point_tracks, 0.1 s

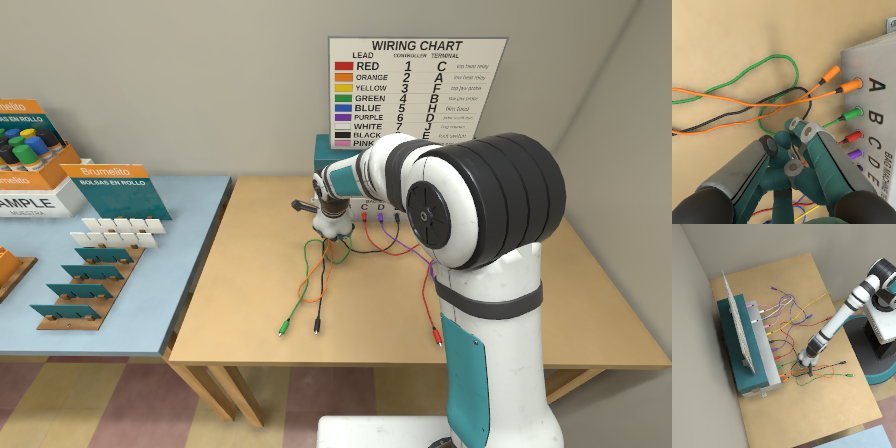R -6 40 864, 0 51 86, 95 -26 16, 16, tips 0 25 106, 13 -3 150, 9 10 150, 4 -9 126, 23 9 79. Base. Head 0 45. Camera 1557, 0 -71 -71
0: (332.7, 214.3, 0.761)
1: (326.5, 239.1, 0.861)
2: (339.1, 235.5, 0.867)
3: (0.000, 0.025, 0.106)
4: (0.013, -0.003, 0.150)
5: (0.009, 0.010, 0.150)
6: (0.004, -0.009, 0.126)
7: (0.023, 0.009, 0.079)
base: (0.000, 0.000, 0.000)
head: (0.001, 0.785)

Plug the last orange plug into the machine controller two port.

0: (331.8, 217.2, 0.765)
1: (324.6, 242.1, 0.865)
2: (339.7, 237.8, 0.872)
3: (0.000, 0.028, 0.099)
4: (0.011, 0.000, 0.149)
5: (0.010, 0.007, 0.149)
6: (0.011, -0.016, 0.114)
7: (0.020, 0.007, 0.092)
